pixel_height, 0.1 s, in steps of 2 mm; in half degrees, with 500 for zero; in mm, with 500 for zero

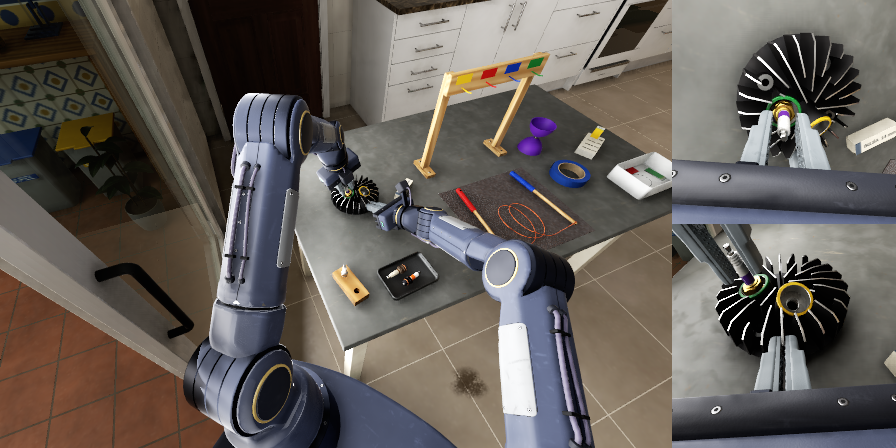R 104 700 626, -56 47 68, 77 0 63, 3. L 27 656 660, 23 95 20, 77 -31 56, 21. Camera 1531, 0 78 62, 100 1 0

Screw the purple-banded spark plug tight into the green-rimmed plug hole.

R371205416500500500498 L345187437491466493500
